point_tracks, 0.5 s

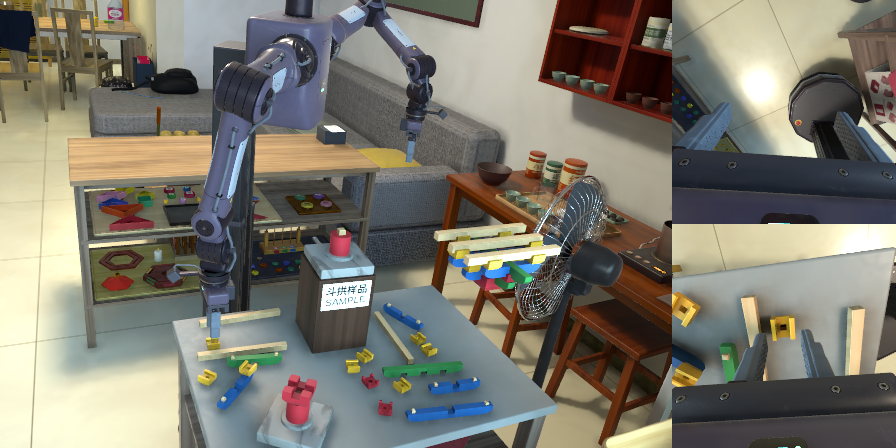R -283 238 1354, -10 91 41, -36 -41 84, 35. L 246 -236 1964, -10 91 41, -14 39 -91, 110. Base. Camera 854, 10 -91 -41
0: (213.0, 280.9, 1.306)
1: (214.4, 332.9, 1.331)
2: (210.0, 319.5, 1.377)
10: (414.2, 117.2, 1.915)
11: (408.1, 158.1, 1.905)
12: (409.0, 147.1, 2.023)
base: (0.000, 0.000, 0.000)

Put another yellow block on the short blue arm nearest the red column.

0: (212.8, 295.9, 1.319)
1: (213.0, 342.5, 1.360)
2: (211.5, 337.4, 1.377)
10: (414.2, 117.3, 1.915)
11: (408.0, 158.1, 1.904)
12: (409.0, 147.1, 2.023)
